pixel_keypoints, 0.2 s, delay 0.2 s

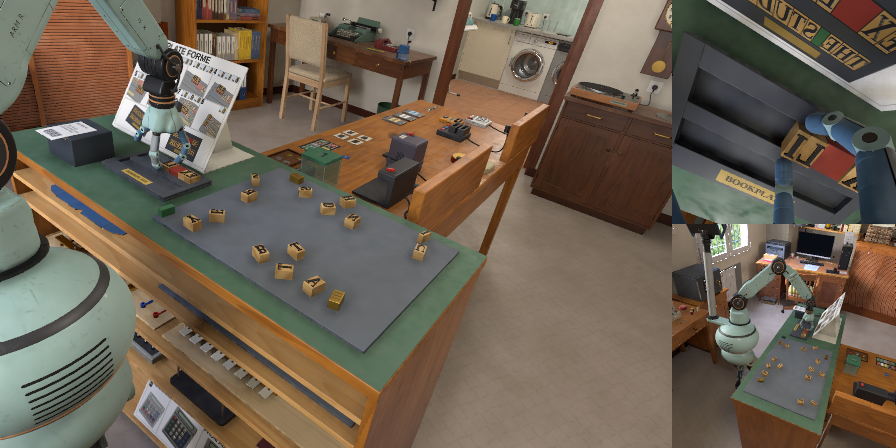R -447 -167 1161, -18 82 55, 80 45 -41, 100, tips 0 -111 126, 28 15 147, -27 16 147. Base. Camera 1412, 14 -85 -51

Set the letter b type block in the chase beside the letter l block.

R327329492314381494345410490t500500500i500501499m499501500 B500500500
